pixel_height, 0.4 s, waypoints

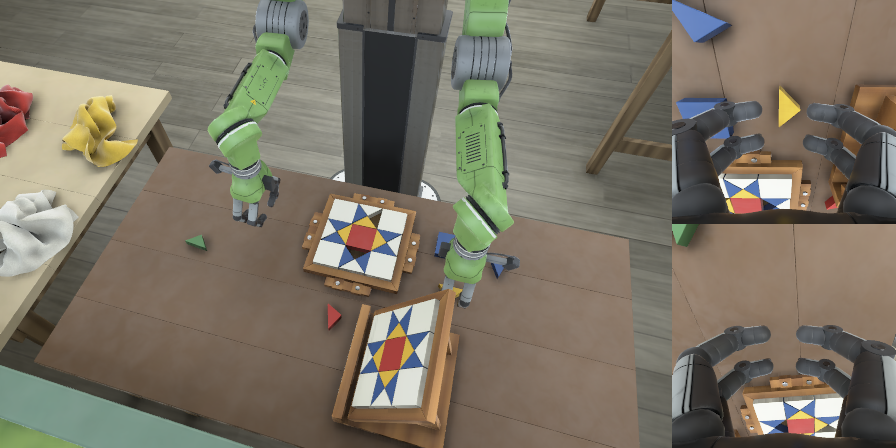R -208 851 587, 0 100 0, 36 0 93, 22, tips 19 -19 131, 18 19 130, -18 19 131, -18 -19 131. L 205 865 406, 0 100 0, -29 0 -96, 40, tips 18 28 131, 18 -28 131, -18 -27 131, -18 28 131. Base. Camera 914, -4 84 54, 100 4 0

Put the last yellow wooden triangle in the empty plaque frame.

R260210063500500500501t500500500i500500500m500500500r500499500 L451287023500500500490t500495500i500505500m500505500r500495500 B500500500
